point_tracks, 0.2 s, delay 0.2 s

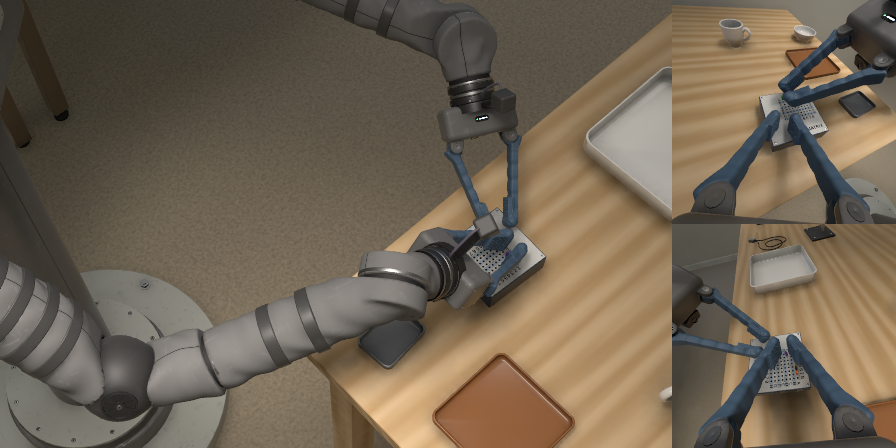R 229 31 1407, 66 -16 74, 61 68 -40, 10. L 221 -6 1446, 21 97 7, -97 22 -10, 14. Camera 1315, -2 -49 -87
0: (455.9, 263.9, 1.318)
1: (500.1, 238.9, 1.413)
2: (515.3, 254.4, 1.401)
10: (479.4, 132.4, 1.438)
11: (485.4, 221.4, 1.444)
12: (509.0, 216.0, 1.448)

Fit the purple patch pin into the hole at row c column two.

0: (462.2, 264.2, 1.303)
1: (506.4, 238.9, 1.398)
2: (521.9, 254.8, 1.386)
10: (476.9, 137.3, 1.450)
11: (482.3, 225.5, 1.459)
12: (505.8, 220.1, 1.463)
